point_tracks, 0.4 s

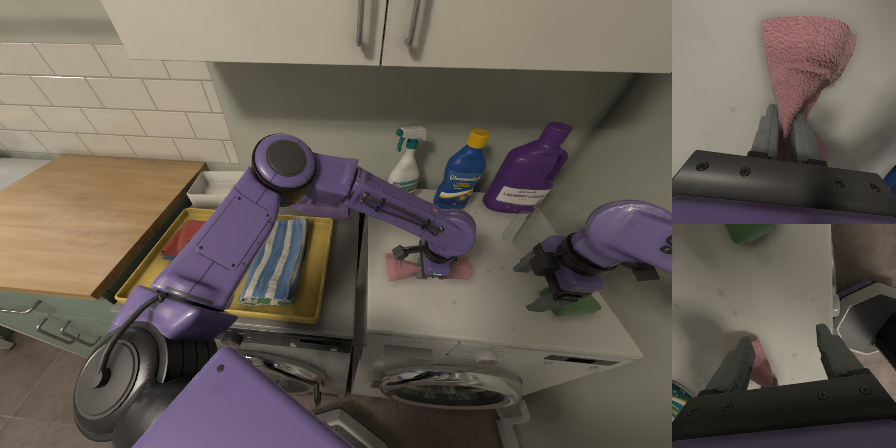R 401 130 499, 1 59 81, -11 81 -58, 74. L 230 125 644, 2 53 85, 10 -85 52, 18. Base. Head 32 46. Camera 572, 0 -69 -72
0: (575.2, 258.5, 0.402)
1: (521.3, 265.0, 0.526)
2: (537.7, 308.6, 0.471)
10: (436.0, 250.6, 0.542)
11: (420.4, 263.3, 0.653)
12: (421.6, 276.7, 0.634)
base: (0.000, 0.000, 0.000)
head: (0.559, 0.804)

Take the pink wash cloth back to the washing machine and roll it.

0: (575.0, 258.4, 0.402)
1: (521.2, 265.0, 0.526)
2: (537.6, 308.6, 0.472)
10: (435.9, 254.3, 0.536)
11: (420.3, 267.0, 0.648)
12: (421.4, 279.8, 0.629)
